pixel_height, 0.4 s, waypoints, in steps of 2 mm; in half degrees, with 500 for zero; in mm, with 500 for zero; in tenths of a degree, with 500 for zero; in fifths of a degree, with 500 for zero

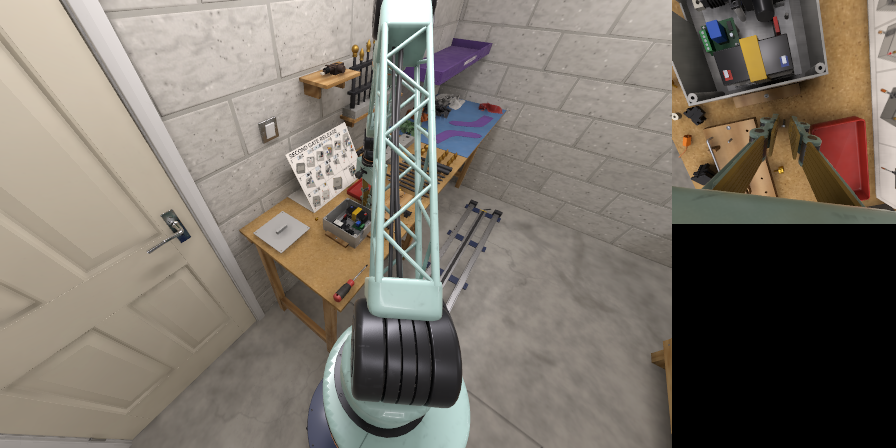R 154 807 893, 0 100 0, -51 0 86, 21. Base. Head -51 47. Camera 1652, 0 73 68, 100 0 0

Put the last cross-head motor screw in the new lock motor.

R367198437488500520514 B500500500
